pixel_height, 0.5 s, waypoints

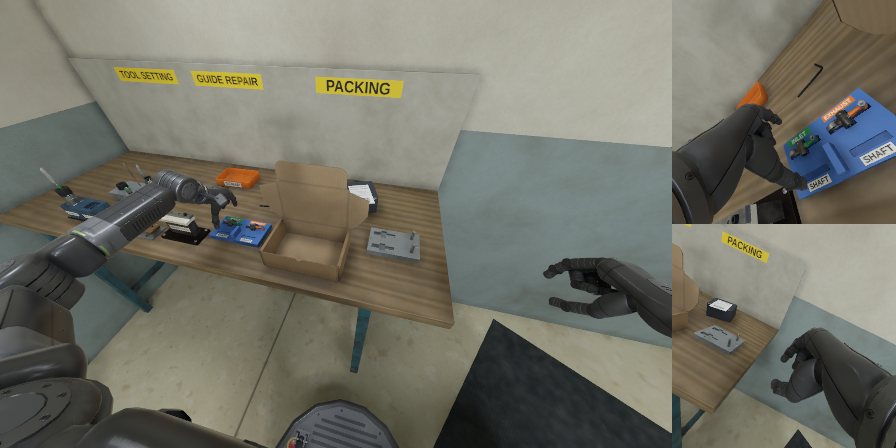R 388 358 211, -24 87 43, 14 -41 90, 19, tips 15 23 125, 15 70 126, 6 44 74, -10 40 66, -21 39 60. L -377 500 577, -12 99 9, -25 5 -97, 67, tips 17 9 124, 15 -101 125, 6 -44 74, -10 -40 66, -22 -39 59. Base. Head 14 42. Camera 560, 0 69 72, 100 1 0

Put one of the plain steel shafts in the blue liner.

R555287202500500500501t500500500i500500500m500500500r500500499l500500500 L228214069500500500487t497488501i500507500m500500500r500500500l501500500
